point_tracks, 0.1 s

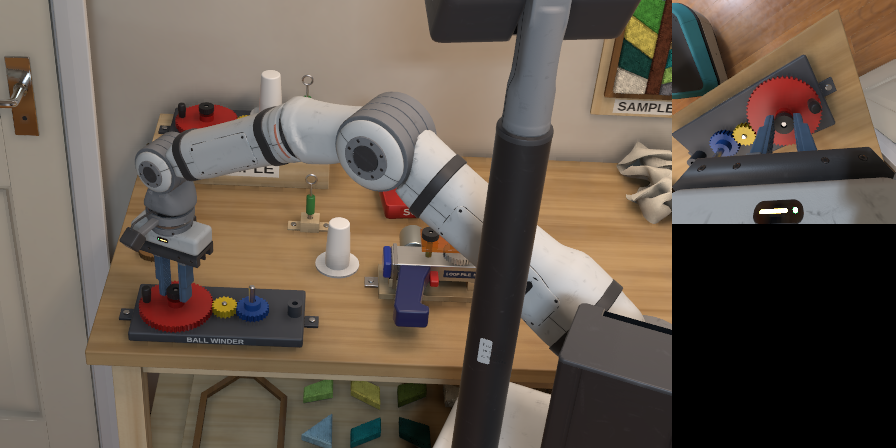R -241 98 1684, -3 82 57, -91 -26 33, 24. Camera 1111, 4 -82 -57
0: (170.3, 222.7, 1.616)
1: (187.2, 292.5, 1.677)
2: (161.9, 284.1, 1.692)

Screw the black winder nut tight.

0: (170.7, 222.6, 1.615)
1: (180.6, 290.2, 1.680)
2: (169.3, 286.3, 1.687)
